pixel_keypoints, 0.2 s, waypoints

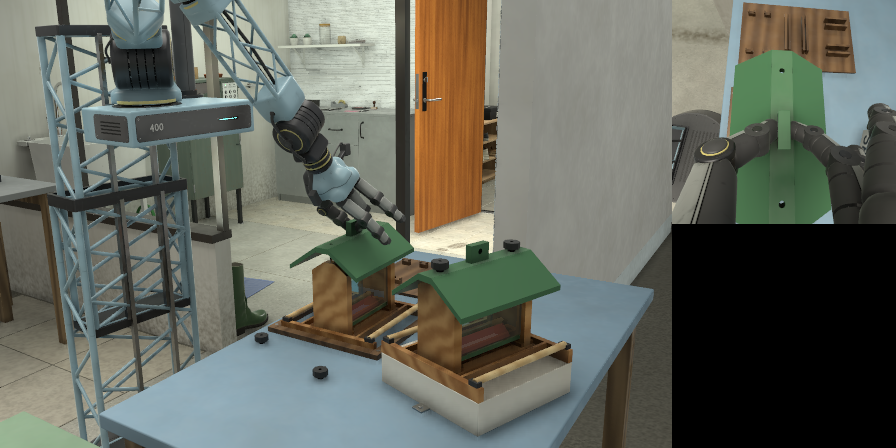R 37 -2 1507, 39 68 62, 80 8 -59, 5, tips 0 -16 175, 30 105 172, 0 12 177, -30 96 176. Base. Camera 609, -3 -97 -25

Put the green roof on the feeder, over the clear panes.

R493442501512500499518501502t500529484i500500500m500455470r500500500 B500500500
